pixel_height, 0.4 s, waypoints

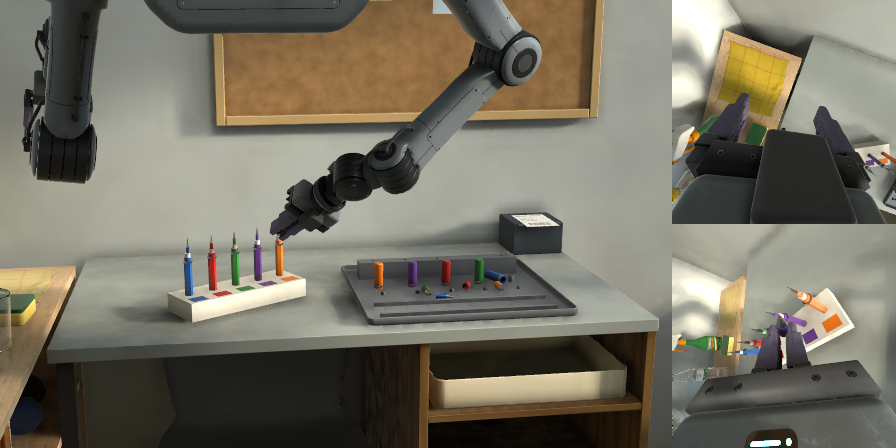R -108 431 1797, -66 57 48, 74 58 33, 13. L -547 253 1869, -24 90 37, 94 13 30, 94. Base. Camera 579, 0 23 97, 100 0 0

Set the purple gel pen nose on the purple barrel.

R252218170559461473496 L055132326500500500500 B500500500
